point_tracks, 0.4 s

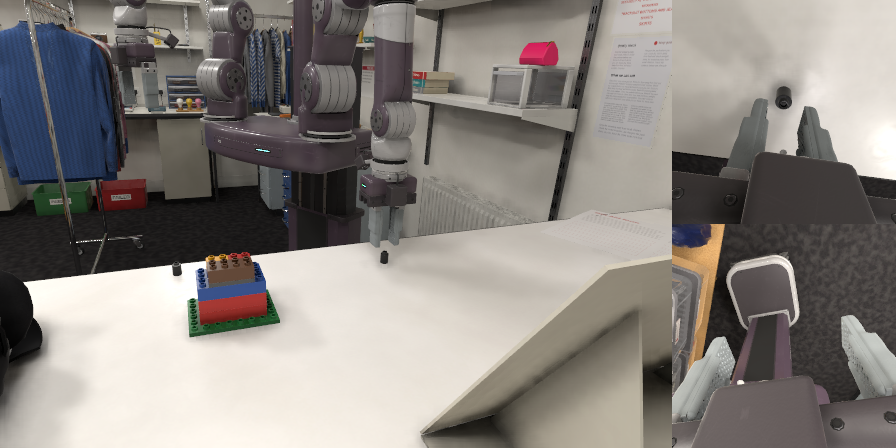R -451 -284 1013, -3 94 34, -77 -24 59, 94. L 93 27 846, -3 94 35, -95 9 -31, 28. Base. Camera 364, 3 -94 -34
0: (132.1, 43.5, 0.972)
1: (152.0, 101.6, 0.980)
2: (126.9, 98.0, 1.047)
10: (387.8, 176.4, 0.804)
11: (372.0, 238.5, 0.838)
12: (394.9, 236.0, 0.853)
base: (0.000, 0.000, 0.000)

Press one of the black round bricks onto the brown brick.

0: (132.1, 43.2, 0.971)
1: (152.0, 101.4, 0.979)
2: (126.9, 97.8, 1.046)
10: (387.6, 191.7, 0.812)
11: (372.1, 252.7, 0.846)
12: (394.8, 250.0, 0.861)
